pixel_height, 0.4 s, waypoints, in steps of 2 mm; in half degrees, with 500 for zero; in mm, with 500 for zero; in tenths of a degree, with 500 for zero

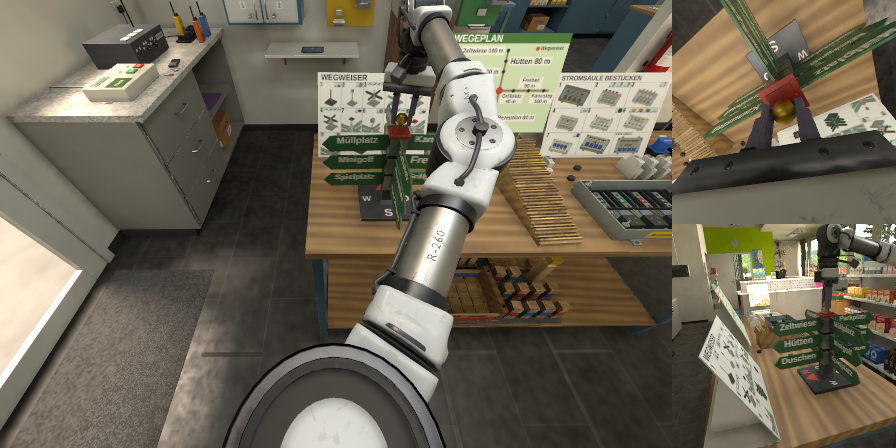R 169 344 647, 1 100 1, -96 1 30, 29. Base. Camera 1463, 0 76 65, 100 0 0

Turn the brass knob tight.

R401118560500559501471 B500500500
